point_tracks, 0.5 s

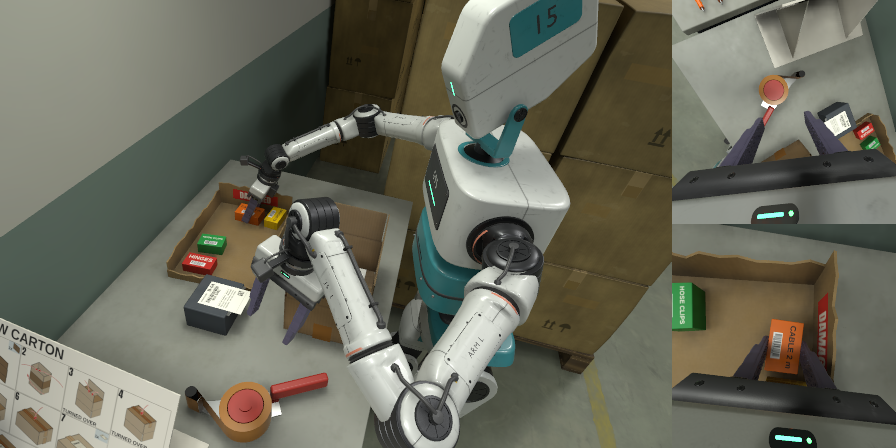R -290 -35 1418, -44 63 64, 27 -58 77, 54. L -119 180 772, -34 73 60, -80 -56 23, 75. Base. Camera 911, 10 -78 -62
0: (260.8, 188.1, 1.341)
1: (244.4, 218.9, 1.389)
2: (253.9, 206.5, 1.446)
10: (288.0, 278.8, 0.700)
11: (251.1, 305.4, 0.783)
12: (290.4, 337.1, 0.761)
base: (0.000, 0.000, 0.000)

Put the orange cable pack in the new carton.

0: (255.9, 166.1, 1.262)
1: (238.9, 199.3, 1.310)
2: (248.5, 187.4, 1.365)
